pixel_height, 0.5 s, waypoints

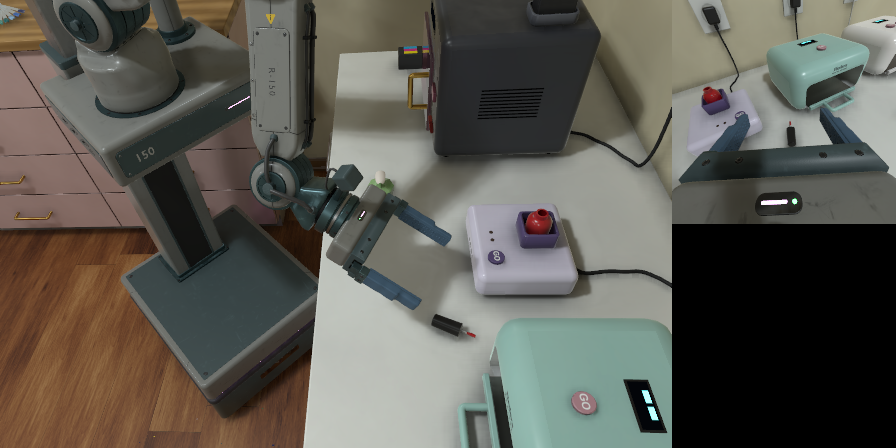R 70 541 388, 82 38 -43, -47 1 -88, 100. Camera 660, -7 75 66, 100 9 0

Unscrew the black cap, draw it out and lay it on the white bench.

done
